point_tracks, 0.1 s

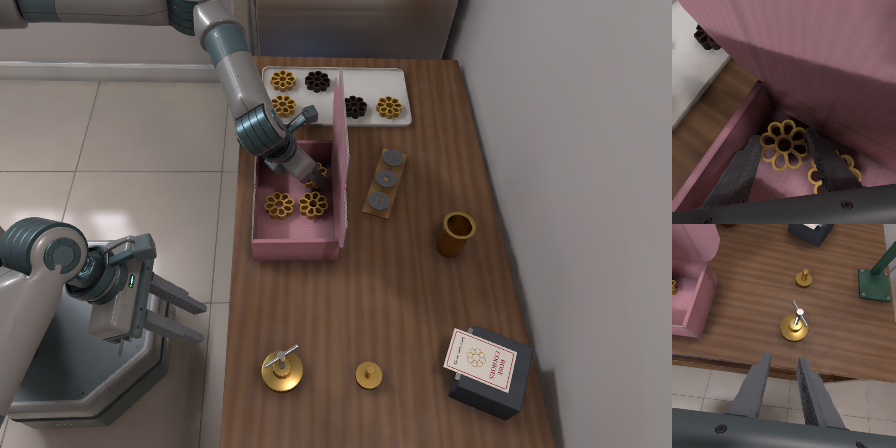R -214 149 788, 44 46 77, 4 85 -53, 35. L -50 -114 1150, 32 19 93, 66 66 -36, 60. Base. Camera 949, 6 -53 -85
0: (134.5, 293.3, 0.695)
1: (195.1, 304.3, 0.802)
2: (191.3, 339.1, 0.773)
10: (290.7, 154.6, 1.038)
11: (323.9, 183.0, 1.135)
12: (300.9, 160.4, 1.164)
base: (0.000, 0.000, 0.000)

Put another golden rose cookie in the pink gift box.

0: (134.1, 293.3, 0.695)
1: (194.8, 304.4, 0.802)
2: (191.0, 339.2, 0.773)
10: (290.3, 158.6, 1.049)
11: (323.1, 186.2, 1.146)
12: (300.9, 164.3, 1.174)
